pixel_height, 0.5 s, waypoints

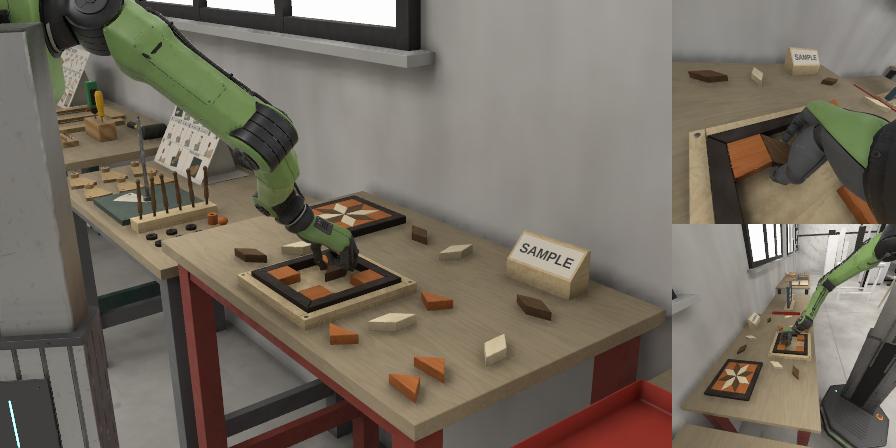R -21 649 1520, 7 94 33, 98 0 -20, 28, tips 15 17 124, 16 77 125, 6 43 74, -10 41 65. Base. Camera 683, -1 34 94, 100 4 0

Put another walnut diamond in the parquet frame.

R357248079496494487504t500497500i499503500m500500501r500500499 B500500500
